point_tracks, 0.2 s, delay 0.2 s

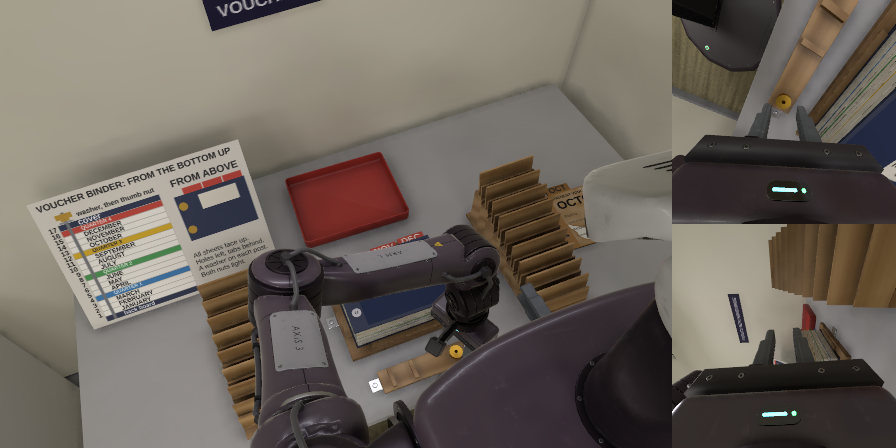R 344 128 971, -33 -76 56, 14 55 82, 25. L 229 223 1012, 8 57 82, -67 -58 47, 36. Base. Camera 1034, -9 -57 -82
0: (563.9, 353.9, 0.903)
1: (527.9, 288.7, 0.953)
2: (524.1, 299.8, 0.990)
10: (464.5, 314.7, 0.914)
11: (446.0, 332.0, 1.025)
12: (468.9, 352.2, 0.999)
base: (0.000, 0.000, 0.000)

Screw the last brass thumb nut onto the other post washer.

0: (563.9, 354.0, 0.904)
1: (527.9, 288.7, 0.952)
2: (524.1, 299.8, 0.990)
10: (463.2, 319.5, 0.927)
11: (445.1, 336.1, 1.038)
12: (467.7, 356.2, 1.012)
